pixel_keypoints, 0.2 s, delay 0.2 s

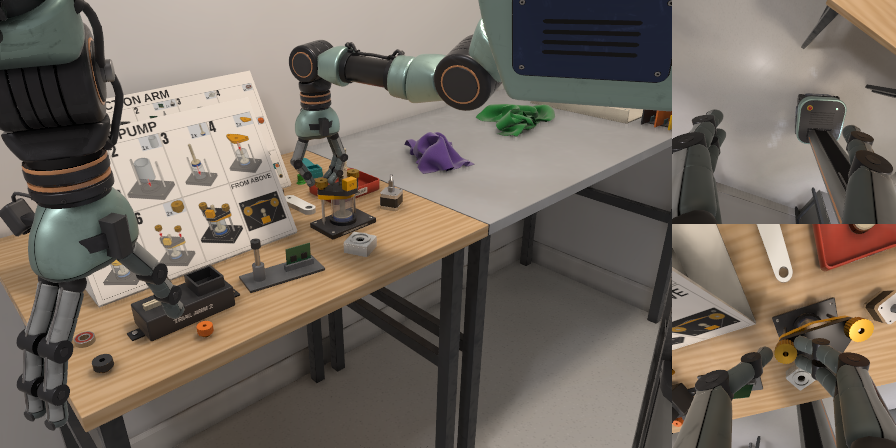R -32 -96 1242, 4 89 45, 92 -21 33, 23, tips 0 -21 146, 12 19 147, -12 20 147. L -190 108 523, 5 89 45, 45 -42 79, 126, tips 0 75 145, 12 -74 147, -12 -74 147. Base. Camera 586, -5 -89 -45

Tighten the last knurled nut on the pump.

R480343499481435487487421510t500499500i500501500m500501500 L248500501336619501211766501 B500500500
